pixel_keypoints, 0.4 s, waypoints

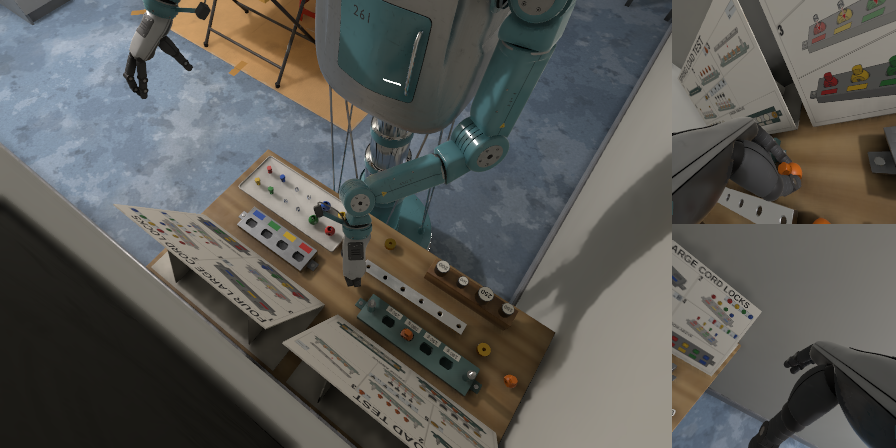R -375 -318 892, 1 47 88, -74 60 -31, 96, tips 15 -12 123, 21 106 124, 4 106 125. L 36 127 989, 1 47 88, -5 -88 47, 7, tips 15 -30 124, 16 -60 126, 7 -44 69. Base. Camera 974, -1 -47 -88

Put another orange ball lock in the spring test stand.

R306210500352264500306302500 L543542483539566483538578487t500492498i501507497m500500497
